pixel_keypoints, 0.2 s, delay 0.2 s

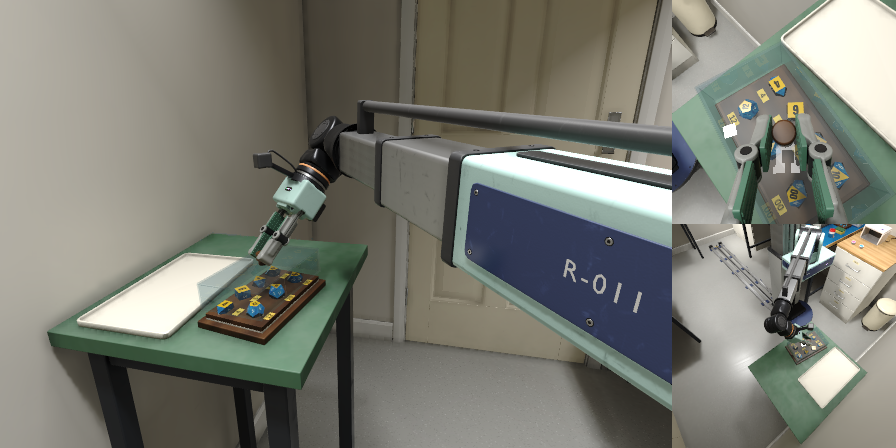R -120 46 651, -52 83 -19, -58 -19 79, 21. Base. Camera 337, -2 -95 -31

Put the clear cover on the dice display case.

R467459502433551507424544497 B500500500
